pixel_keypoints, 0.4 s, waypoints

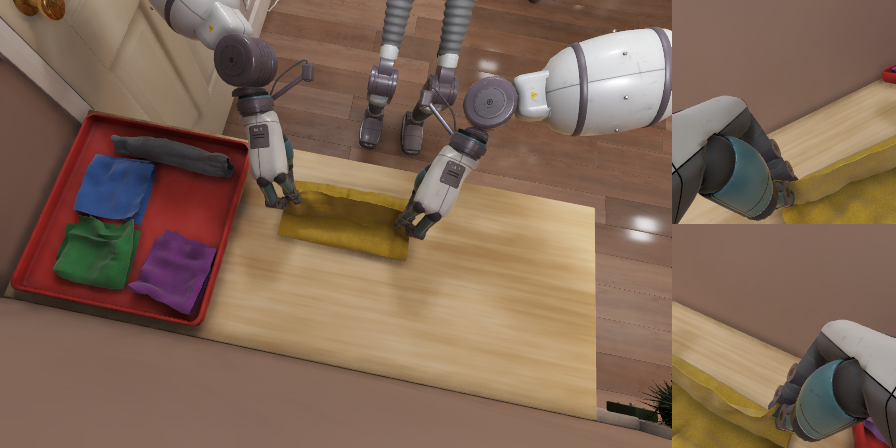R -88 -55 732, 22 58 79, -6 81 -58, 0, tips 17 53 153, 30 60 154, 4 61 155. L 136 -5 729, -31 50 81, 26 -78 57, 0, tips 19 -51 153, 30 -62 155, 6 -62 154. Base. Camera 765, 3 -29 -96

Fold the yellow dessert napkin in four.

R435386514456448511455459510t509536483i498477489m503488493 L600438513569486510567497509t507464483i498525488m501511494
